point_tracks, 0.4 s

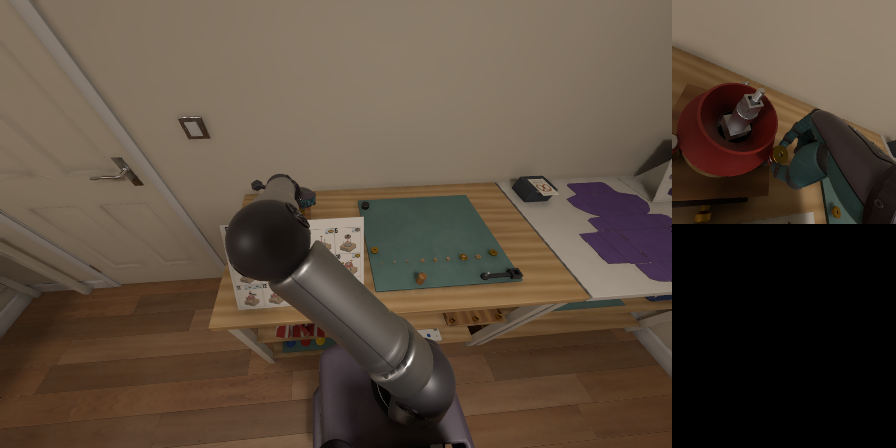R -129 -48 831, -1 64 76, 30 -73 62, 12, tips 14 28 124, 16 64 125, 7 45 69, -10 41 62, -22 41 56. Base. Camera 759, 0 -65 -76
0: (296.1, 184.9, 0.739)
1: (298.5, 213.0, 0.821)
2: (301.9, 207.0, 0.841)
3: (0.014, 0.028, 0.124)
4: (0.016, 0.064, 0.125)
5: (0.007, 0.045, 0.069)
6: (-0.010, 0.041, 0.062)
7: (-0.022, 0.041, 0.056)
base: (0.000, 0.000, 0.000)

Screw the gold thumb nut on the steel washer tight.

0: (296.0, 184.7, 0.739)
1: (298.0, 213.5, 0.818)
2: (302.1, 206.3, 0.842)
3: (0.014, 0.023, 0.124)
4: (0.017, 0.069, 0.126)
7: (-0.021, 0.041, 0.056)
